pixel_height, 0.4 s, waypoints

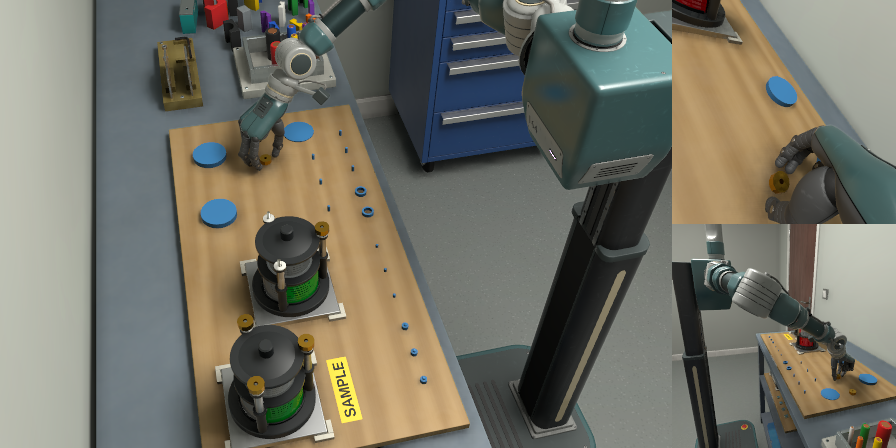R -152 1053 1182, -1 100 1, -74 0 -67, 35, tips 15 22 124, 24 72 126, 6 72 125, -10 41 66, -21 39 60. Base. Camera 1088, 0 73 68, 100 0 0

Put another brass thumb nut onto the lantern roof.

R265156035499500500490t500505500i500494500m500496500r500500500l499500499 B500500500
